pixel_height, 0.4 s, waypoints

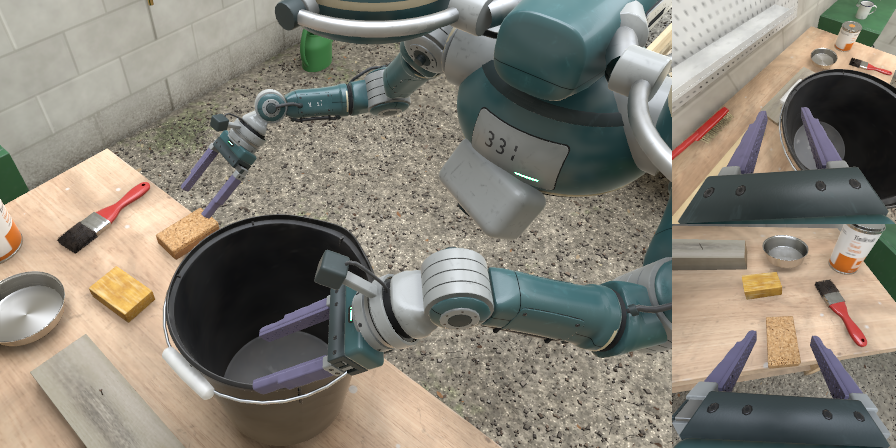R -263 785 792, -63 63 -45, -58 0 81, 80. L -68 551 312, -78 63 5, 3 -5 100, 50. Camera 877, 1 73 68, 100 -1 0

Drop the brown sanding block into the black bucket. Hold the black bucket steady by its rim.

R196201082501500499500 L267361317501500499500
